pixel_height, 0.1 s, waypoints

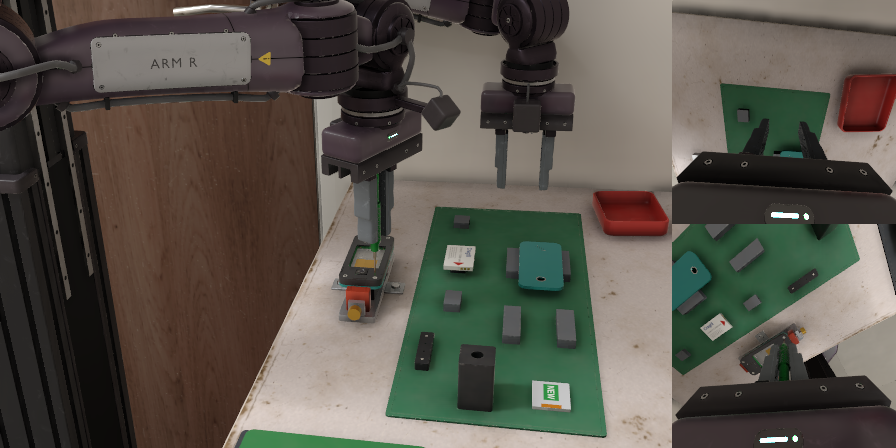R 26 396 834, 0 100 0, -63 0 -78, 13. L 224 431 1039, 0 100 0, 98 0 -20, 42. Base. Camera 496, -2 42 91, 100 4 0

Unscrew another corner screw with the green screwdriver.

R373225101500610499487 L521177065500499500500 B500500500
